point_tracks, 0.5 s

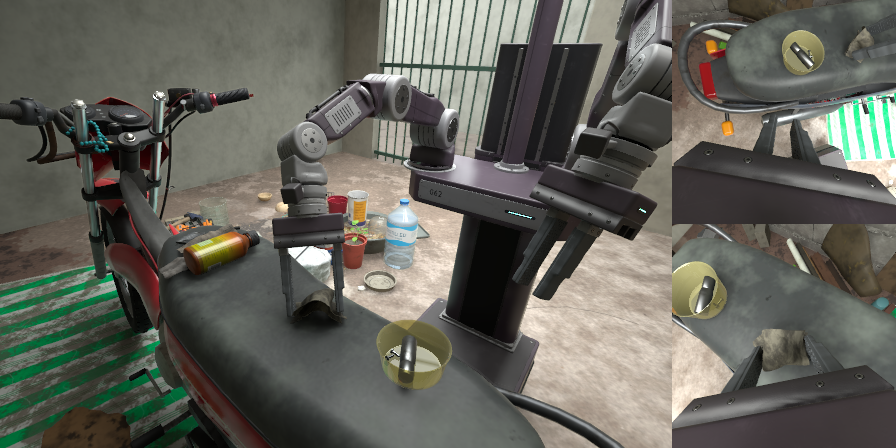R -33 131 562, 9 99 -7, -99 8 -6, 66. L 260 77 459, -37 88 29, -34 -42 84, 22. Camera 384, 1 -90 -44
0: (308.0, 230.3, 0.570)
1: (341.0, 302.2, 0.564)
2: (287.3, 307.5, 0.559)
10: (586.5, 198.7, 0.424)
11: (520.8, 272.9, 0.477)
12: (547.4, 291.0, 0.441)

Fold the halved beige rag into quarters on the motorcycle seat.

0: (313.0, 231.4, 0.571)
1: (344.9, 303.1, 0.566)
2: (294.8, 308.5, 0.561)
10: (586.7, 198.7, 0.424)
11: (520.9, 272.9, 0.476)
12: (547.6, 291.0, 0.441)
